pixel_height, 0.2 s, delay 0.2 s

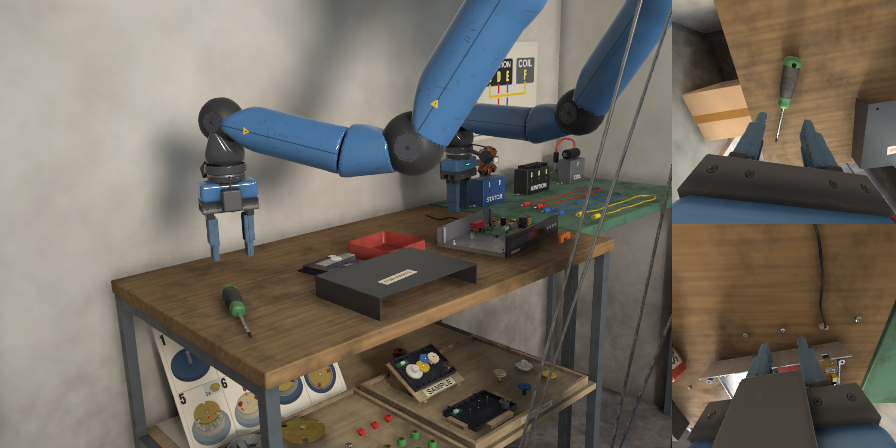R 294 362 1606, 0 100 0, 66 0 75, 38. L -193 306 1082, 0 100 0, 94 0 33, 48. Base. Camera 427, -1 24 97, 100 4 0

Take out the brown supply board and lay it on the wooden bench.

R481196089500500500500 L231249122 B500500500
